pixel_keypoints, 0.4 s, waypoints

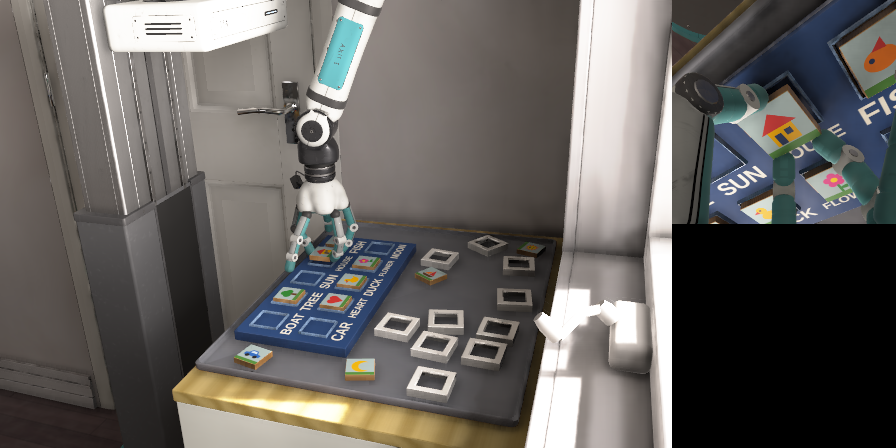R -21 51 1380, 6 93 37, 93 9 -36, 45, tips 0 -32 147, 99 -32 139, 18 25 147, -18 24 147, -99 -32 139. Camera 612, -6 -93 -37

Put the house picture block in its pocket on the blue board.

R485459503478541501501545504t500505498i506498496m500497499r500498499l494497496
